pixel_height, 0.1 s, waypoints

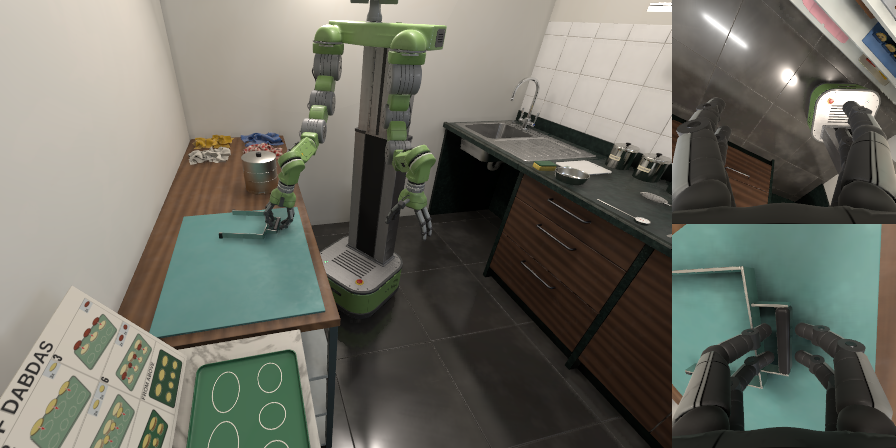R -205 678 1054, -26 97 1, 97 26 -2, 26, tips 18 -21 147, 18 20 146, -18 21 147, -18 -20 146. L 277 626 968, 0 100 0, -74 0 67, 126, tips 18 74 147, 18 -74 147, -18 -74 147, -18 74 147. Base. Camera 708, 2 54 84, 100 -3 0

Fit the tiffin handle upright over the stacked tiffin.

R276222028500500500501t500500499i500500500m500500499r500500500 L407226082 B500500500
